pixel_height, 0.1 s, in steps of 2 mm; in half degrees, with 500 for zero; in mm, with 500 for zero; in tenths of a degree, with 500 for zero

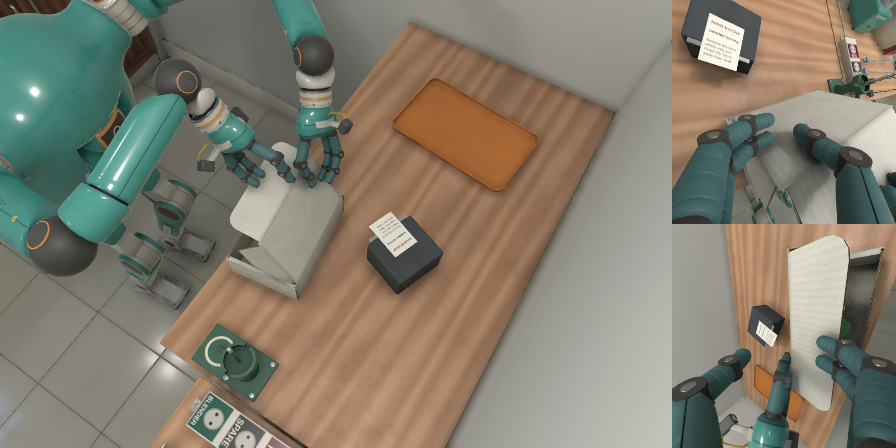R -129 831 496, 53 81 -24, -74 58 34, 70, tips 0 -45 146, 12 43 147, -12 42 147. L -46 910 540, 1 79 -61, -68 -45 -58, 20, tips 0 19 146, 12 -18 147, -12 -18 147. Base. Camera 1904, -1 90 43, 100 1 0

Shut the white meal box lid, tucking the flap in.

R269177531500500500501t500500500i500501500m500500500 L317176497500500500501t500500500i500500500m500499500 B500500500
